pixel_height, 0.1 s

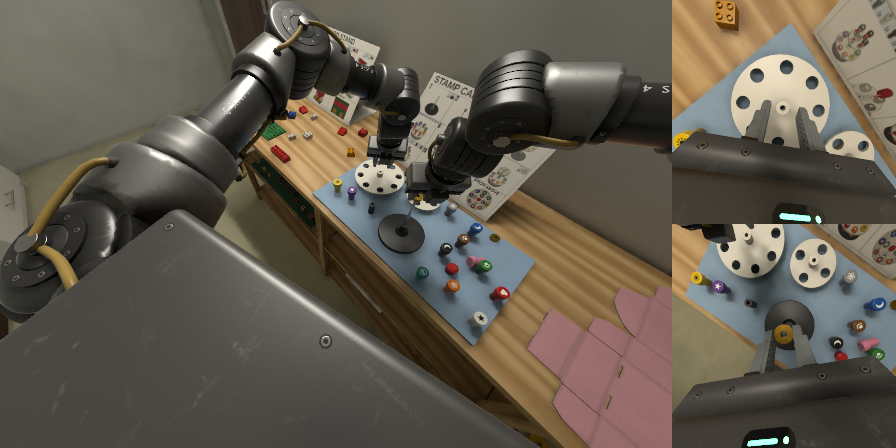R 198 404 354, 2 93 37, 100 0 -5, 25. L 155 511 588, 6 93 37, 98 0 -18, 36. Camera 597, 0 83 56, 100 0 0

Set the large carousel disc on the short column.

R418196189500500500495 L381162086
